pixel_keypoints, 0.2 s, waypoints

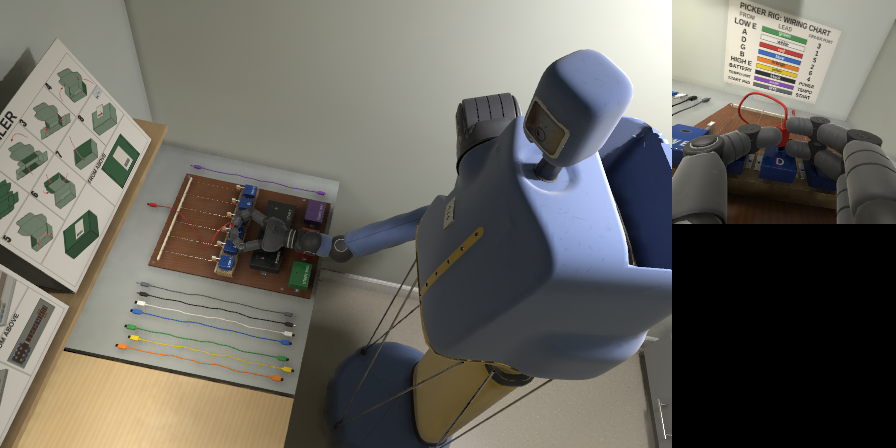R -334 9 1726, -98 -20 6, 21 -90 39, 4, tips 0 -14 158, 15 12 160, -15 13 160. Base. Camera 1557, 12 -54 -83

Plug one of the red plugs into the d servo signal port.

R432515502395507502398501500t500503498i500497499m500496498 B500500500
